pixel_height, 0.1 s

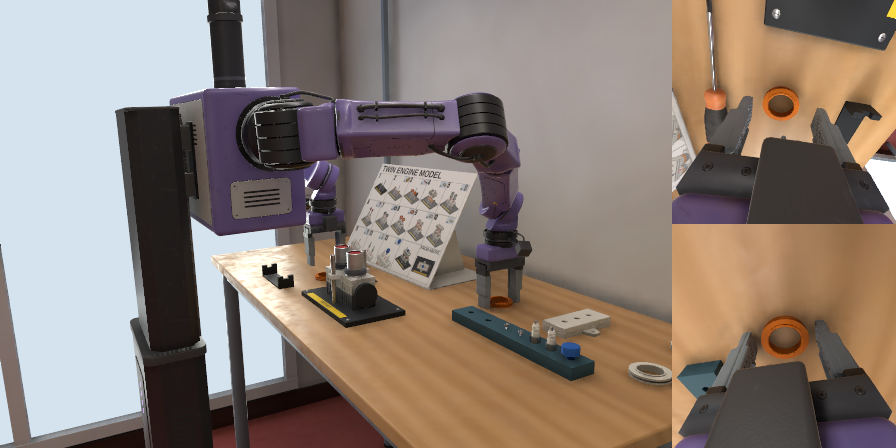R 337 402 1142, 0 100 0, 91 0 43, 72. L -40 357 1373, 0 100 0, -91 0 -42, 72. Base. Camera 416, -1 19 98, 100 4 0

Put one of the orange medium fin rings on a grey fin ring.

R498298014500500500460 L325257059 B500500500
